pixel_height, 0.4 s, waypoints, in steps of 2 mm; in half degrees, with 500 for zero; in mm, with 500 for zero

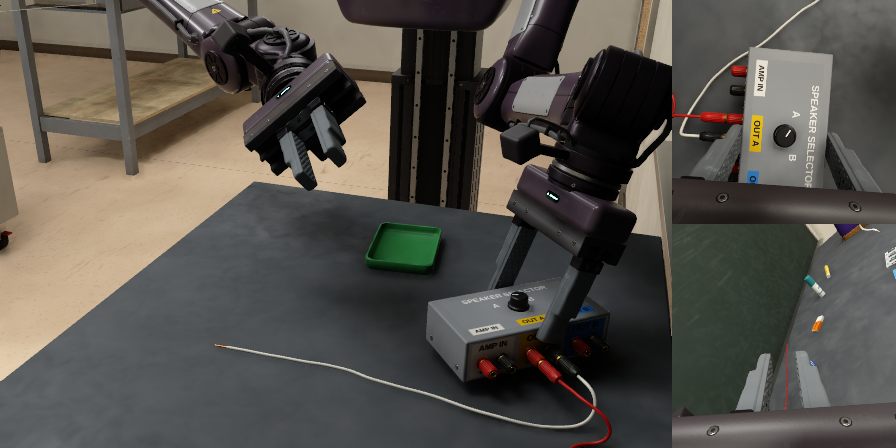R -14 211 588, 18 16 -97, -76 65 -4, 22. L 177 355 596, -33 94 -12, -33 0 94, 75. Camera 1229, 0 41 91, 100 0 0

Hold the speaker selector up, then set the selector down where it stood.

R317162509 L524311433500500500490
